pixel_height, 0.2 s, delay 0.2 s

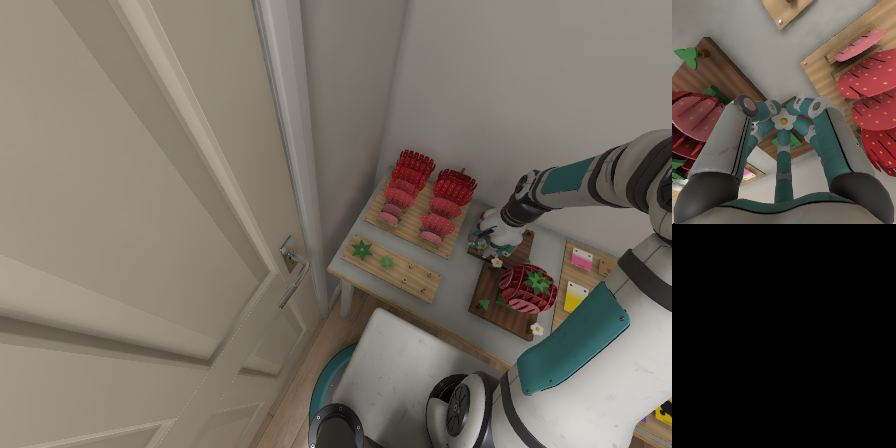R 409 714 342, -1 100 0, 50 1 87, 24, tips 0 -20 147, 18 -6 147, 12 16 147, -12 17 146, -19 -6 147. Base. Camera 831, 0 87 50, 100 0 0

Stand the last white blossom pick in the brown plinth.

R513232125500500499485t500504498i492502497m496494497r503495497l506502497 B500500500
